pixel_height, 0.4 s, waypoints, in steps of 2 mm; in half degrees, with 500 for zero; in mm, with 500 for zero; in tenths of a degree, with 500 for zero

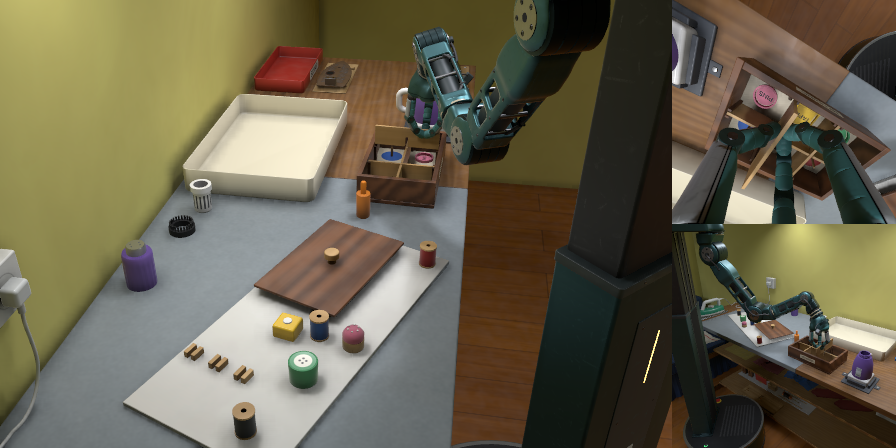R 196 714 1526, -3 100 6, -21 5 -98, 1, tips 0 -13 152, 6 4 150, -6 3 151. Base. Camera 1616, 0 53 85, 100 1 0

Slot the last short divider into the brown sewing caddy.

R424133448499500499499t500515492i486492490m517490487
